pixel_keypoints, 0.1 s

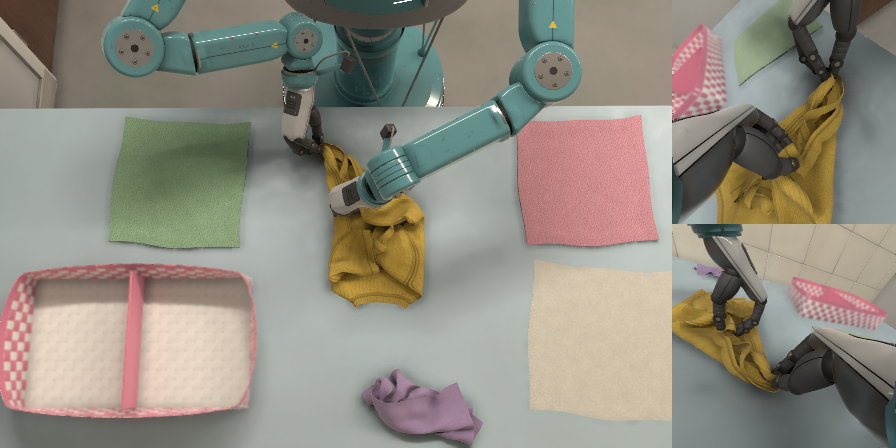R -37 -149 1307, 34 44 83, -50 84 -24, 0, tips 14 40 125, 21 50 126, 4 48 125. L 48 -41 1283, 30 13 95, 93 -27 -26, 16, tips 15 -32 125, 21 -64 125, 4 -62 125. Base. Camera 2042, 0 -23 -97

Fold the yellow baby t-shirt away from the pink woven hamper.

Rt505534483i497477489m501491495 L507449500532463501518469499t500496500i500504500m500505500
